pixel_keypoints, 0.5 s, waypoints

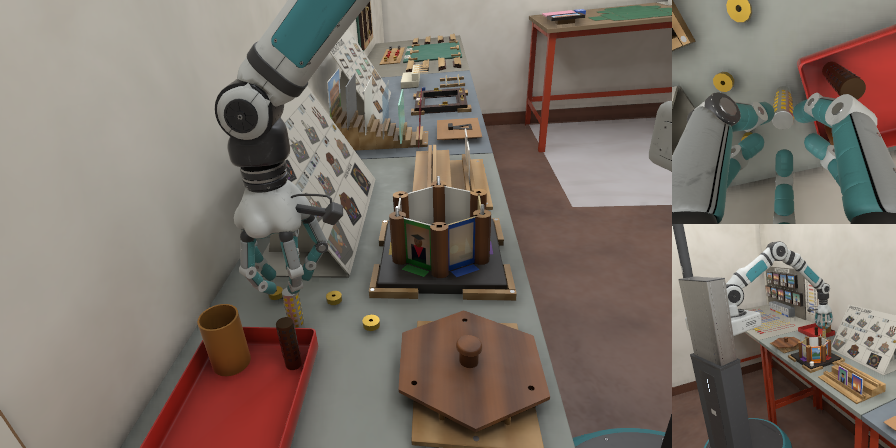R -74 75 700, 12 87 48, -98 17 -5, 41, tips 0 -28 147, 26 -9 147, 17 23 147, -16 23 147, -27 -9 147. Base. Camera 502, -12 -87 -48

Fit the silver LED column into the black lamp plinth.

R439506533467604528440610530t500511500i490504500m494491500r506491500l510503500 B500500500
